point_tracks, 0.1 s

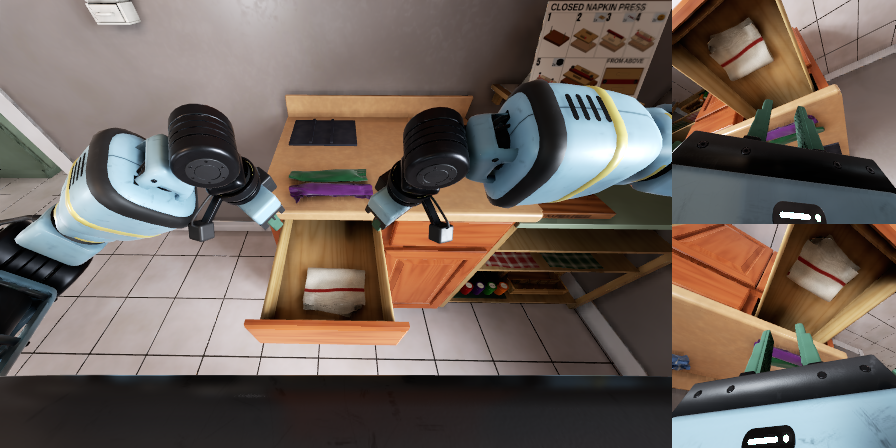R 101 -10 459, -7 37 93, -78 55 -28, 32. L -135 -12 454, 9 37 93, -75 -58 30, 32. Base. Head 0 49. Camera 1376, 0 -66 -75
0: (405.6, 187.9, 0.348)
1: (393.2, 211.2, 0.466)
2: (374.9, 225.1, 0.452)
10: (240.2, 186.4, 0.343)
11: (260.2, 209.9, 0.462)
12: (277.3, 224.7, 0.446)
base: (0.000, 0.000, 0.000)
head: (0.001, 0.848)

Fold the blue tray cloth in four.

0: (411.8, 179.2, 0.336)
1: (399.8, 206.7, 0.453)
2: (378.6, 217.9, 0.442)
10: (236.1, 177.8, 0.332)
11: (255.2, 205.3, 0.450)
12: (275.4, 217.4, 0.437)
head: (0.003, 0.848)
